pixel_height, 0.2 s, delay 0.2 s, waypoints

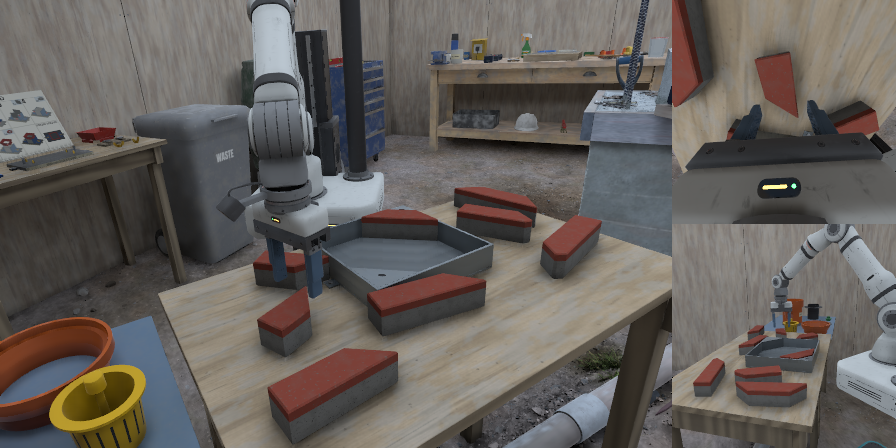R -80 331 572, 0 100 2, -74 -1 68, 66. Base. Camera 416, -3 39 92, 100 7 0

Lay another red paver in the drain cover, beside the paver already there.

R287289081499491500500 B500500500
